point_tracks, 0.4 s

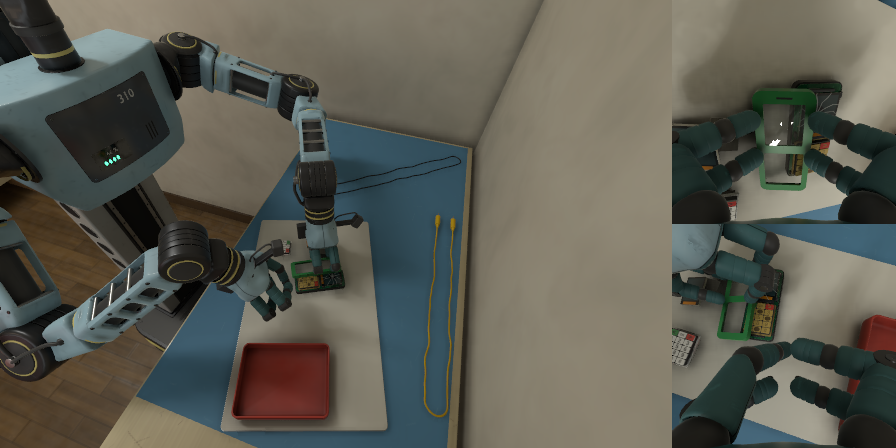R -97 125 598, 53 39 75, 31 74 -60, 0, tips 1 0 132, 19 12 105, -19 13 105, -19 -13 105. L -29 98 698, 3 83 55, 20 54 -82, 34, tips 19 25 110, 19 -25 111, -19 -25 111, -19 25 110. Base. Camera 614, 3 -64 -77
0: (238.4, 270.2, 0.507)
1: (284.3, 282.6, 0.604)
2: (286.5, 291.4, 0.592)
3: (0.001, 0.000, 0.132)
4: (0.019, 0.012, 0.105)
5: (-0.019, 0.013, 0.105)
6: (-0.019, -0.013, 0.105)
10: (319.4, 222.1, 0.632)
11: (324.3, 273.9, 0.676)
12: (320.4, 258.4, 0.720)
13: (0.019, 0.025, 0.110)
14: (0.019, -0.025, 0.111)
15: (-0.019, -0.025, 0.111)
16: (-0.019, 0.025, 0.110)
base: (0.000, 0.000, 0.000)

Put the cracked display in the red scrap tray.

0: (238.0, 270.1, 0.507)
1: (284.0, 282.5, 0.603)
2: (286.3, 291.3, 0.591)
5: (-0.019, 0.013, 0.106)
6: (-0.019, -0.013, 0.106)
10: (321.4, 224.9, 0.596)
11: (323.9, 269.8, 0.667)
12: (320.8, 256.0, 0.694)
13: (0.019, 0.007, 0.098)
14: (0.019, 0.001, 0.091)
15: (-0.019, 0.001, 0.091)
16: (-0.019, -0.001, 0.091)
